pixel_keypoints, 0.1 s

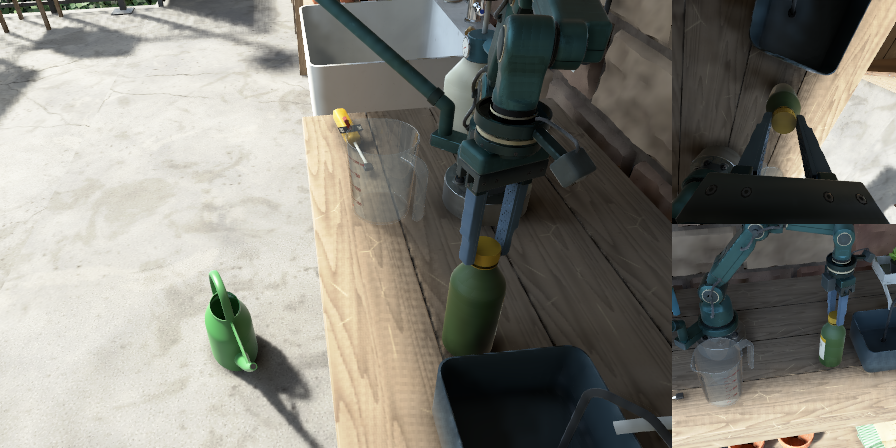R 169 27 599, 2 79 62, -93 23 -27, 34. Camera 572, -3 -78 -63

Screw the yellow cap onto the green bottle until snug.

R665398500672522504620545498
